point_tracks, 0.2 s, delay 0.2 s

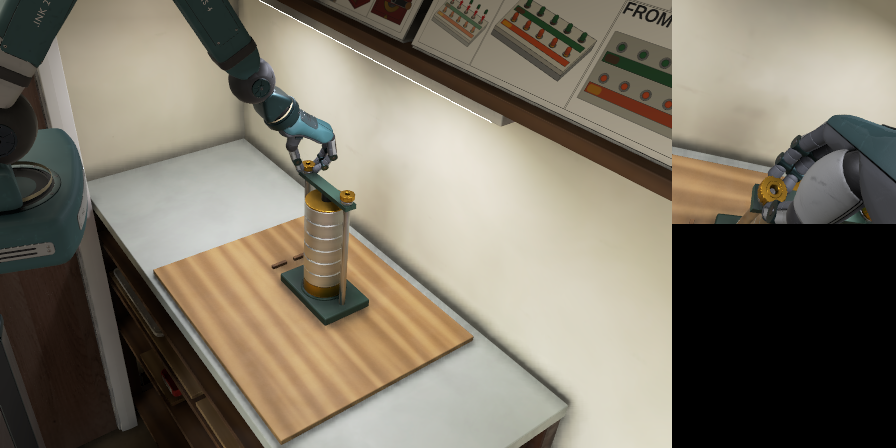R -52 -114 1272, -12 67 74, 98 -5 20, 16, tips 12 31 124, 24 64 125, 7 61 124. Base. Camera 928, 3 -82 -57
0: (313.3, 113.7, 1.183)
1: (298.1, 163.7, 1.268)
2: (316.9, 163.0, 1.275)
3: (0.012, 0.031, 0.124)
4: (0.024, 0.064, 0.125)
5: (0.007, 0.061, 0.124)
base: (0.000, 0.000, 0.000)

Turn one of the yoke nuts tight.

0: (312.5, 108.8, 1.195)
1: (301.4, 163.7, 1.270)
2: (313.3, 162.1, 1.277)
3: (0.011, 0.030, 0.124)
4: (0.024, 0.065, 0.125)
5: (0.007, 0.062, 0.124)
